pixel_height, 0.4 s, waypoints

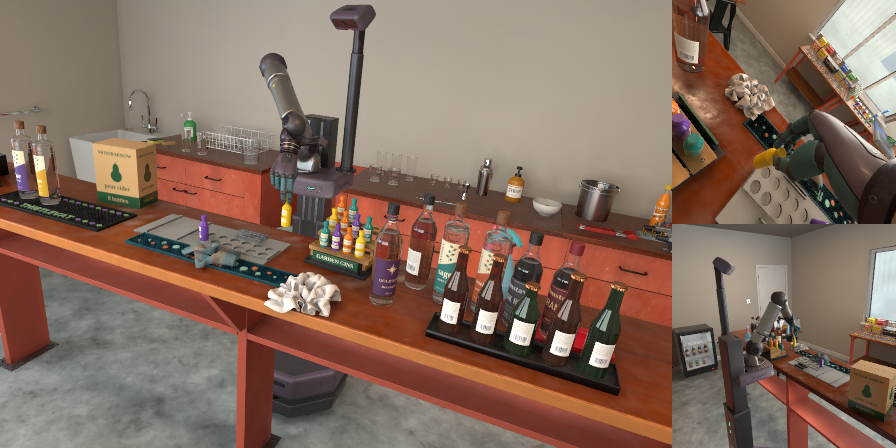R -111 461 1411, -1 100 0, -11 0 -99, 9, tips 15 33 125, 24 58 126, 6 58 125, -10 42 57, -22 42 52. Base. Camera 674, 3 35 93, 100 -9 0

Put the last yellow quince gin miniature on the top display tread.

R326178279500481499491t501508498i499496499m499496498r500500499l501500500 B500500500
